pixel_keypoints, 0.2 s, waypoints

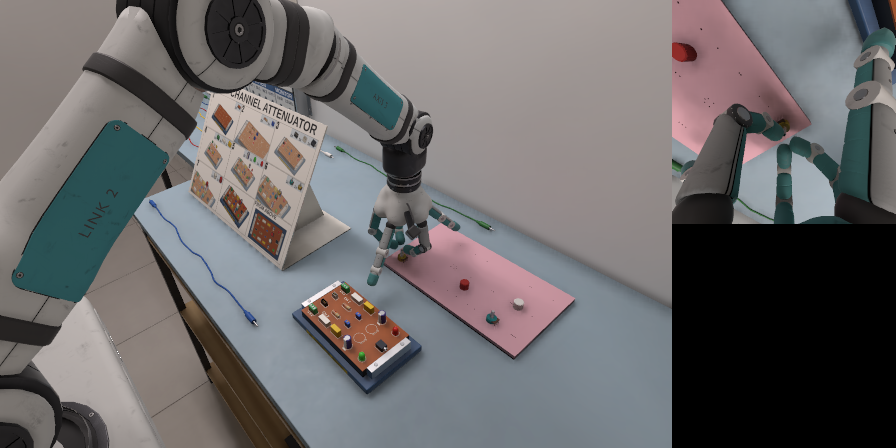R 130 48 849, 7 79 61, -62 -44 65, 13, tips 0 -15 133, 110 -36 132, 9 12 133, -8 12 132, -113 -37 129. Base. Camera 1403, -7 -79 -61

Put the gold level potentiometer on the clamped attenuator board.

R566464505569543507559534503t500500500i503499497m500500500r500500500l499500499 B500500500
